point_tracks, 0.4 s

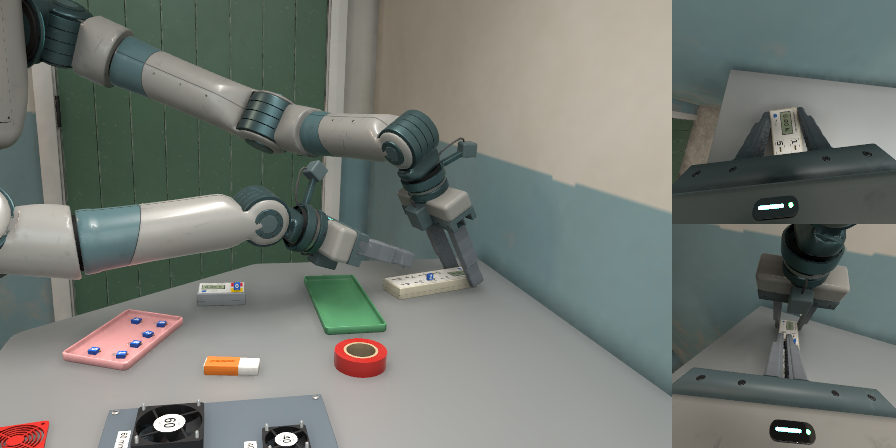R 107 54 909, 82 25 51, 46 24 -85, 4. L 213 81 960, 41 80 44, 47 23 -85, 50. Camera 332, 4 -97 -25
0: (341.0, 238.7, 0.848)
1: (398.1, 254.4, 0.920)
2: (406.5, 258.7, 0.899)
10: (438.1, 213.9, 0.907)
11: (475.5, 277.7, 0.930)
12: (448.4, 265.0, 0.990)

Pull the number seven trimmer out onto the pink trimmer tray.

0: (306.1, 201.1, 0.798)
1: (358.1, 240.2, 0.872)
2: (365.6, 243.2, 0.855)
10: (438.1, 213.5, 0.906)
11: (473.4, 276.4, 0.934)
12: (450.3, 265.6, 0.985)
